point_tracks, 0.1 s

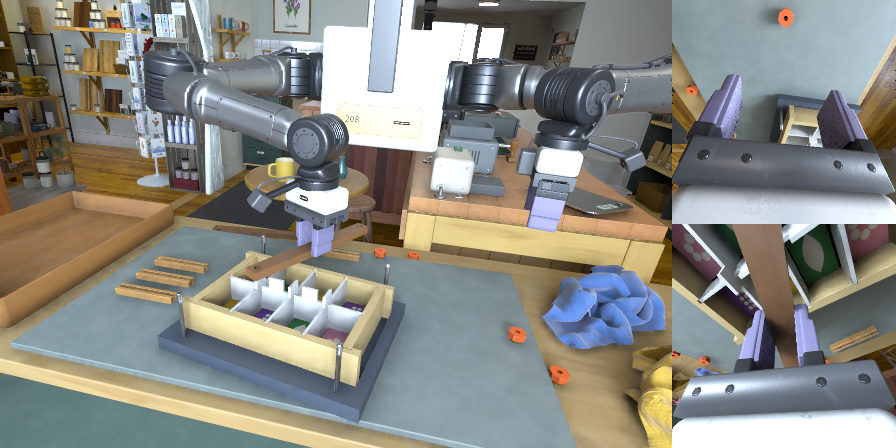R -36 33 659, -5 92 40, -73 -31 61, 23. L 316 -18 610, -6 92 39, -38 34 -86, 77. Base. Camera 454, 6 -92 -39
0: (316.1, 173.0, 0.611)
1: (322.7, 246.9, 0.645)
2: (304.9, 238.3, 0.672)
10: (561.1, 133.2, 0.563)
11: (541.9, 222.1, 0.568)
12: (537.4, 202.3, 0.652)
base: (0.000, 0.000, 0.000)

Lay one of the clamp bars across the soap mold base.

0: (344.7, 181.0, 0.573)
1: (348.9, 257.6, 0.611)
2: (330.9, 251.3, 0.628)
10: (561.5, 133.1, 0.563)
11: (542.3, 222.0, 0.568)
12: (537.7, 202.2, 0.651)
